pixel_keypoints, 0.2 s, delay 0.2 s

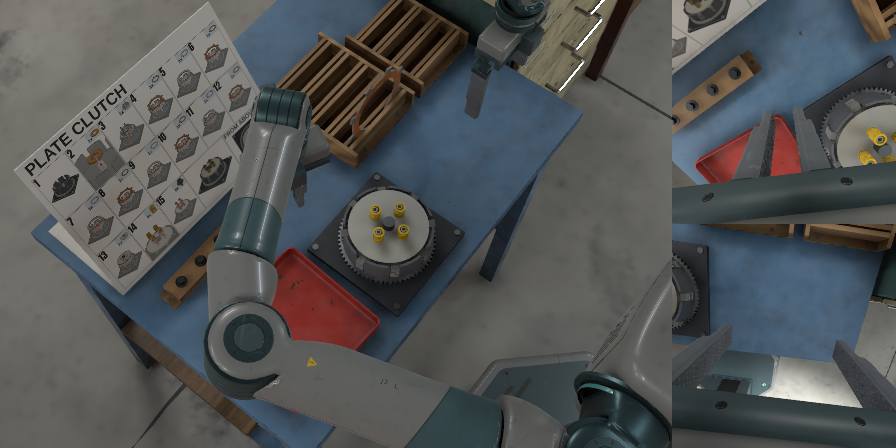R 268 -235 1412, 0 44 90, 63 -69 34, 128. L -78 -37 1396, -1 44 90, 90 -38 20, 24. Camera 2140, 0 -44 -90

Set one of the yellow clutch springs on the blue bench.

R672220500633331500683248500 L531426486539468489517494484
